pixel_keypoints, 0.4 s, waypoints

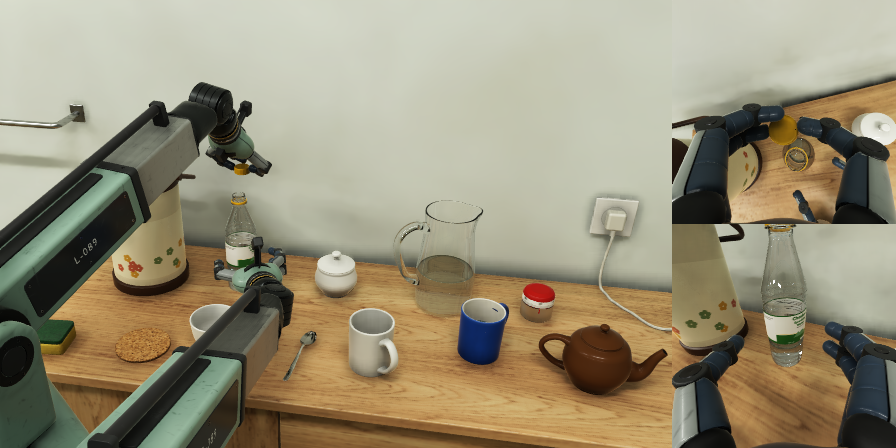R -176 73 1321, -30 -25 92, 95 -12 28, 89, tips 0 -54 146, 12 52 147, -12 52 147. L -185 -115 1352, 11 36 93, 90 36 -24, 19, tips 0 22 129, 12 -8 132, -12 -22 131. Camera 779, 2 -89 -46

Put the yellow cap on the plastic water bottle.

R419577522388552523429543517t500512499i500491500m500491500 L390389486412433489401427486t500497499i500502499m500504499
